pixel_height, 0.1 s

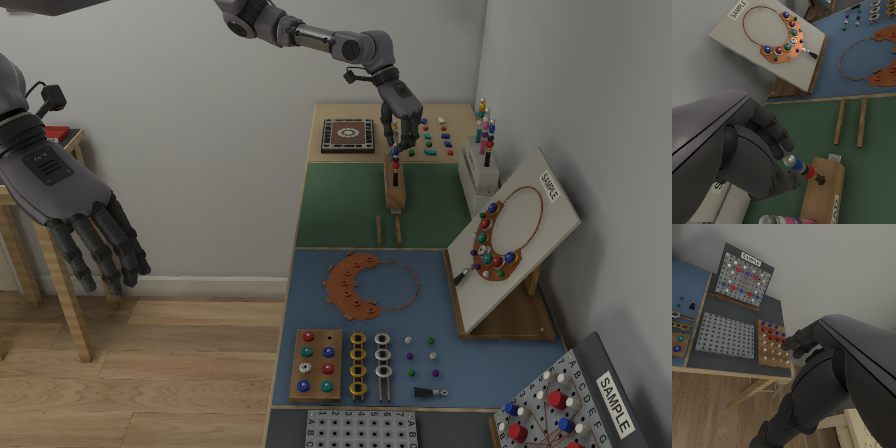R -275 403 551, 0 100 0, 87 0 -49, 96, tips 15 -12 123, 26 105 124, 5 106 125, -16 106 122, -40 102 103. L 133 620 1274, -1 100 -1, -65 0 76, 22, tips 15 -29 124, 22 -66 125, 5 -65 125, -11 -41 64, -27 -38 58. Base. Camera 777, -1 55 83, 100 1 0

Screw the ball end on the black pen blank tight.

R096254373 L396142157501477499499t500500500i500501500m500500500r500500501l500500502
